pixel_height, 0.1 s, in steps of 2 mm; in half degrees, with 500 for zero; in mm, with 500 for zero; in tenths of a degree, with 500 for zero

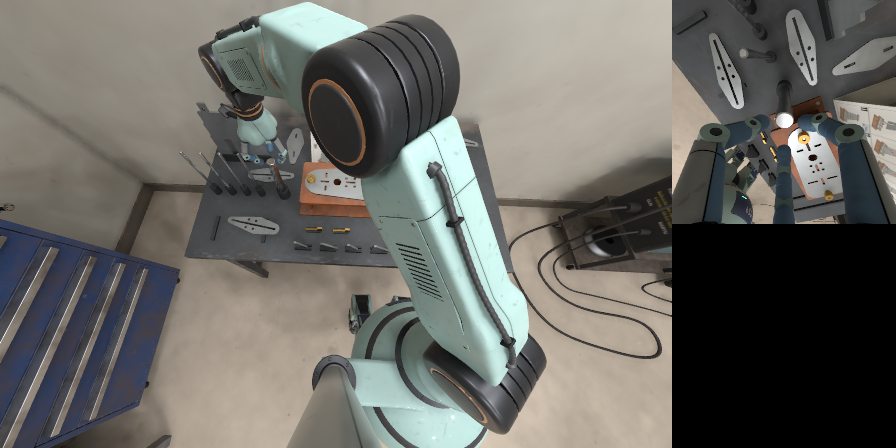R -187 514 409, 0 100 0, 83 0 56, 38, tips 0 -27 147, 23 13 147, -23 13 146. Base. Camera 1500, 0 93 37, 100 0 0

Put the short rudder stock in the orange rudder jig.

R269157489500499500501t500500500i500500500m500501500 B500500500
